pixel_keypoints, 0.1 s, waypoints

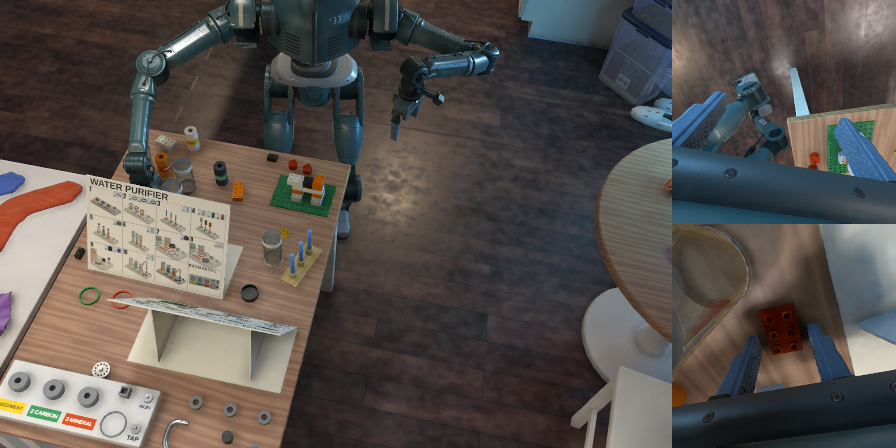R -575 -48 1924, -4 59 81, -37 74 -56, 48. L 206 -299 1860, -3 58 81, -56 66 -50, 110. Base. Camera 1567, 4 -58 -81

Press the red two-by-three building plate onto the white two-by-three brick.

R308439500318472493314479506 L572305500556370500578331500 B500500500
